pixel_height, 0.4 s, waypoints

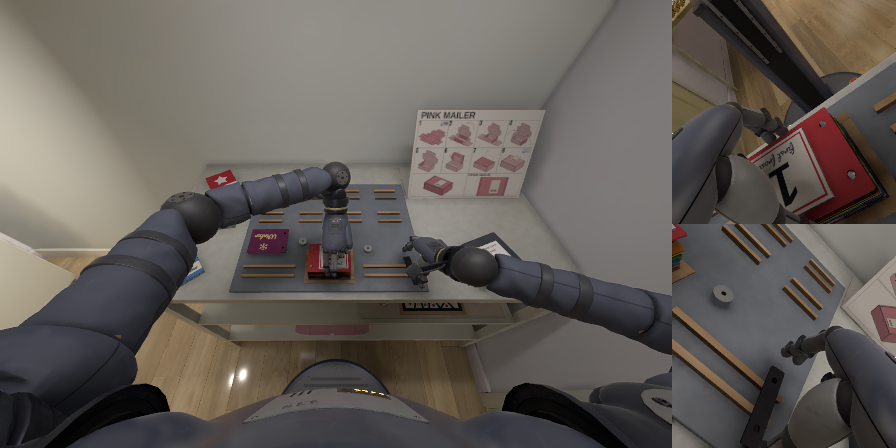R 219 564 293, 0 100 1, -16 -1 99, 96, tips 15 -9 124, 24 102 126, 6 102 125, -10 40 66, -21 39 60. L -15 551 314, 0 100 -1, -1 1 100, 86, tips 15 4 124, 24 -97 126, 6 -97 125, -10 -43 56, -22 -42 51. Base. Head 0 52. Camera 616, 0 79 61, 100 0 0

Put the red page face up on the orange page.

R412267033t500501500i500500500m500500500r500500500l500500500 L330257055500500500486t500497500i500502500m500502501r500500501l501501501 B500500500 E500499
